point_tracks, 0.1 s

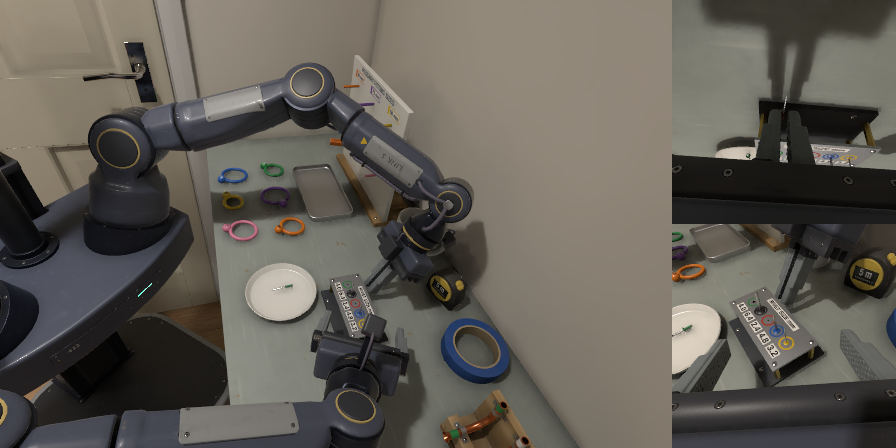R 44 169 595, 15 -23 96, 97 21 -10, 110. L 73 118 710, -54 71 45, 31 66 -68, 6. Camera 591, 9 -73 -67
0: (354.8, 372.4, 0.479)
1: (323.4, 317.4, 0.601)
2: (401.2, 336.2, 0.588)
10: (411.6, 241.0, 0.657)
11: (374.8, 288.7, 0.701)
12: (369.8, 278.3, 0.719)

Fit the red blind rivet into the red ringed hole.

0: (354.6, 372.5, 0.479)
1: (323.3, 317.4, 0.601)
2: (401.1, 336.2, 0.588)
10: (411.9, 241.2, 0.657)
11: (375.0, 289.1, 0.700)
12: (369.6, 277.9, 0.720)
